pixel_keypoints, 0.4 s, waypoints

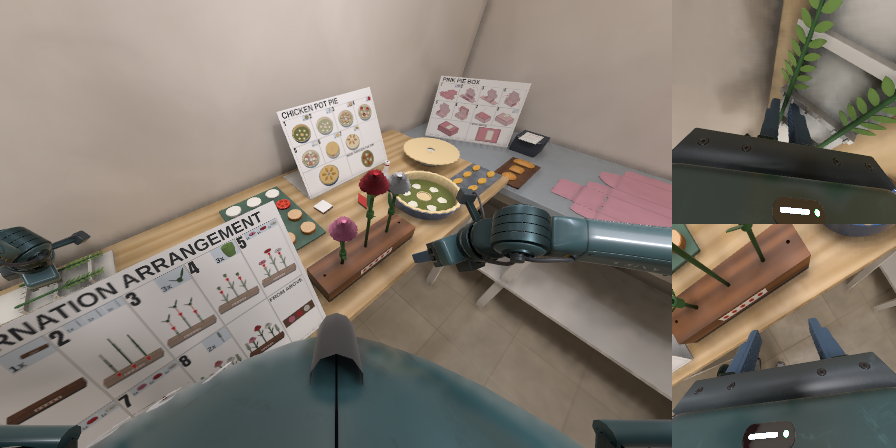R 217 65 511, -17 26 95, 94 -25 24, 66. L -744 130 580, -62 41 67, 52 85 -4, 13. Base. Head 0 46. Camera 533, 0 -70 -72

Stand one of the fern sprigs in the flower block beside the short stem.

R633526502 L199554504212580503209571502 B500500500
